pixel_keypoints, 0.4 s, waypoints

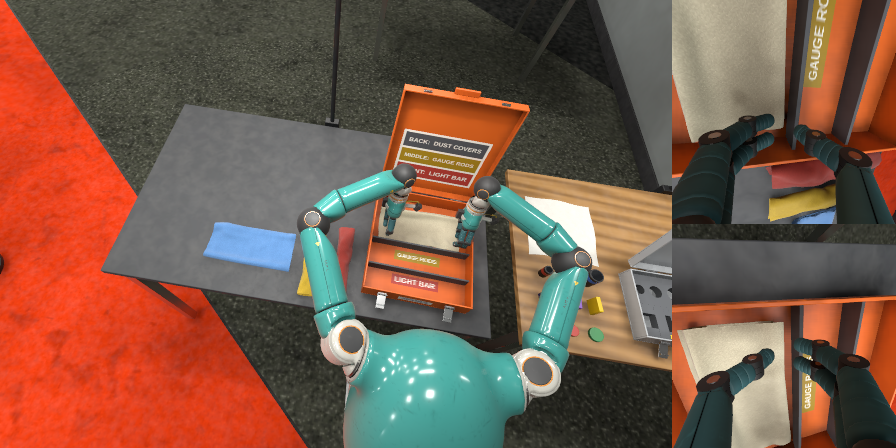R 417 51 1174, -8 66 75, -16 73 -66, 20, tips 0 -19 145, 12 19 146, -12 18 146. L 180 13 1183, -8 65 75, -16 74 -66, 21, tips 0 19 145, 12 -18 147, -12 -18 146. Base. Camera 1124, 5 -46 -89

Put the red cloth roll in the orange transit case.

R644482423628499443628520444t500500500i500500500m500500500 L562463424554502444555481443t500500500i500500500m500500500 B500500500
